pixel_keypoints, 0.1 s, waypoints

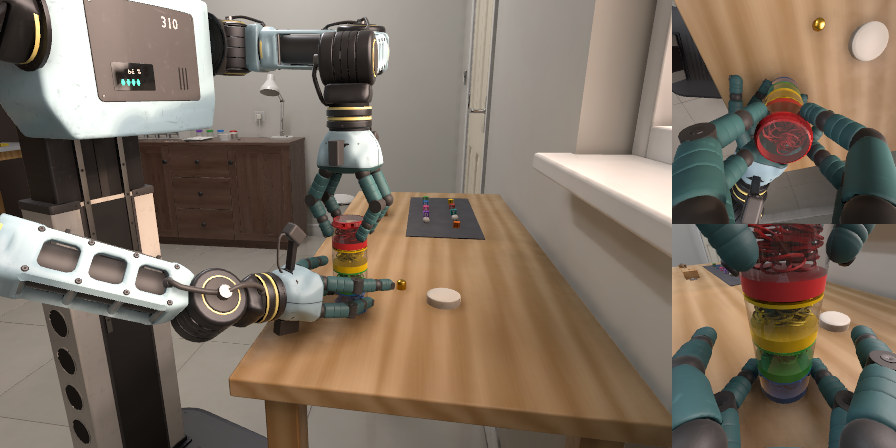R 19 88 635, 73 -1 69, 68 19 -71, 112, tips 19 -66 131, 19 66 131, -19 30 137, -19 -30 137. L 20 3 614, 2 96 27, 90 10 -43, 27, tips 19 21 130, 19 -22 130, -19 -25 131, -19 25 131. Base. Camera 1077, -2 -96 -27

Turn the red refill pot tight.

R446603499483570500546609501t500500500i500500500m500486498r500514498 L511375501519508496507499506t500486495i500526489m500526490r500472489 B500500500
